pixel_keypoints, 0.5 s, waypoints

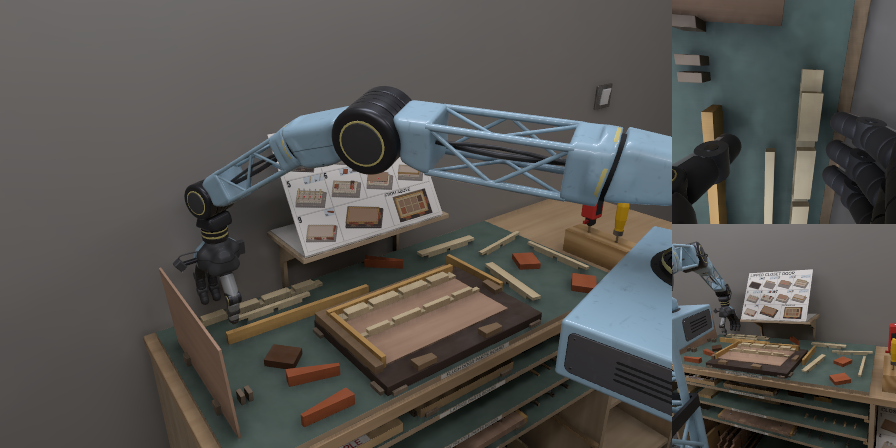R -268 190 1314, 2 90 44, -53 -36 77, 84, tips 0 -55 176, 30 53 178, 0 53 178, -30 53 178. Base. Camera 1610, -5 -92 -40

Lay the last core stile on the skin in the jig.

R383568515397649512380617515t500499500i500500500m500501500r500500500 B500500500
